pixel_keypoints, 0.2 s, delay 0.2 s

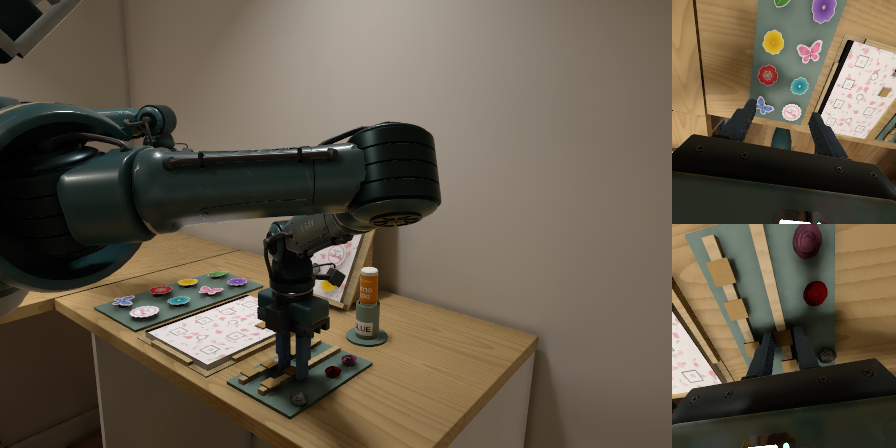R -68 227 781, -1 97 24, 79 15 -60, 27. L -367 -8 1047, -1 97 23, 77 16 -61, 72. Base. Camera 419, 2 -97 -23

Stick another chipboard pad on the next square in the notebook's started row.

R455603500447702497465715503 L324409500 B500500500
